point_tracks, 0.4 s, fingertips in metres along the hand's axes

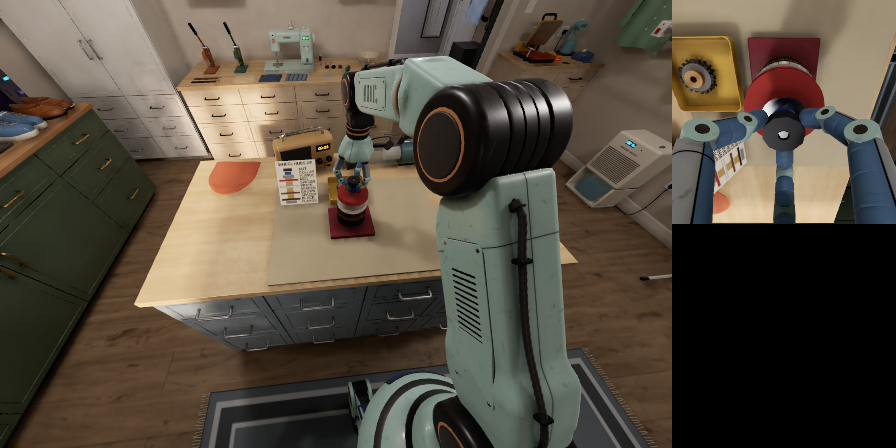R 55 -134 685, 0 63 78, -41 71 -57, 35, tips 0 -25 146, 22 12 146, -21 13 146. Base. Head -6 51. Camera 667, 0 -63 -78
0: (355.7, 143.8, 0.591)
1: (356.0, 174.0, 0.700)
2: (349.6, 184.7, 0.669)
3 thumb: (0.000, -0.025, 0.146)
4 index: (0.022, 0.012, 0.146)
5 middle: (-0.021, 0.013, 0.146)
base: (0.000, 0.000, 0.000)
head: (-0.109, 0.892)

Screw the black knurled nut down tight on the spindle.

0: (355.7, 143.8, 0.591)
1: (359.0, 178.2, 0.688)
2: (346.7, 180.3, 0.682)
3 thumb: (0.000, -0.016, 0.142)
4 index: (0.008, 0.006, 0.140)
5 middle: (-0.009, 0.005, 0.140)
